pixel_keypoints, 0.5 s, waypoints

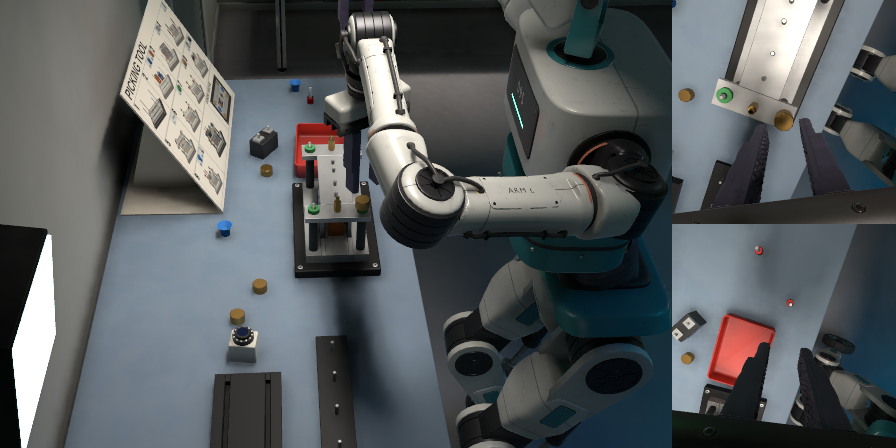R 37 -375 1587, -2 76 65, 98 -12 16, 32. L 45 -72 1301, -2 76 65, 84 -34 42, 34. Base. Camera 981, 2 -76 -65

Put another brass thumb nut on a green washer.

R519137500505218500530215500 L530332495540418496513434495 B502500498
